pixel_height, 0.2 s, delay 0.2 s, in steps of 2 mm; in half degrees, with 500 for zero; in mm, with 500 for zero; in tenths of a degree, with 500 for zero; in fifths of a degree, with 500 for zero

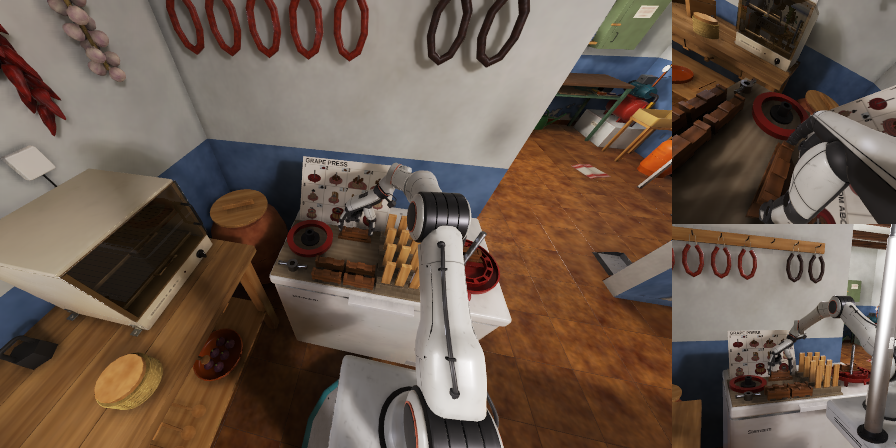R 87 725 659, -3 98 -17, -98 0 20, 70, tips 21 4 177, 21 131 178, 9 61 97, -14 57 87, -30 57 78. Base. Head 12 46. Camera 1636, 0 72 69, 100 0 0

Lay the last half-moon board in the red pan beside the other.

R355226463500500500485t501538498i502462498m500500495r500502495l500502496 E500500
